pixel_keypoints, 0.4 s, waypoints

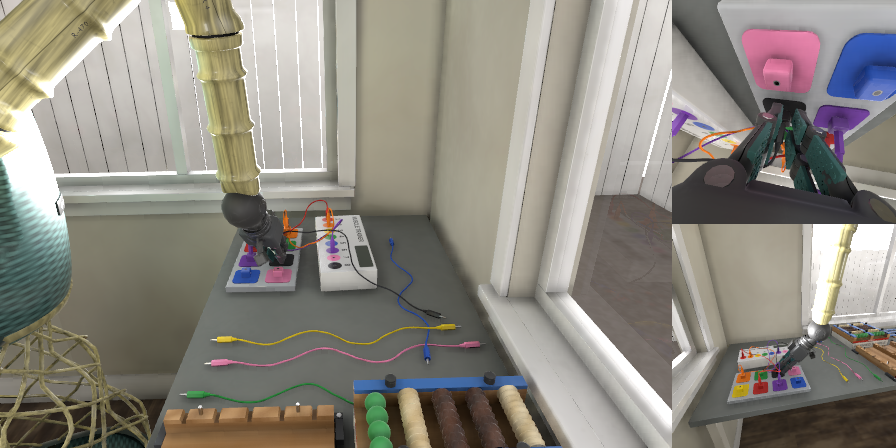R -145 66 1116, 17 43 89, -97 -10 23, 15. Camera 574, -2 -91 -41

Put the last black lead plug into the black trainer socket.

R425507499449539498433536500
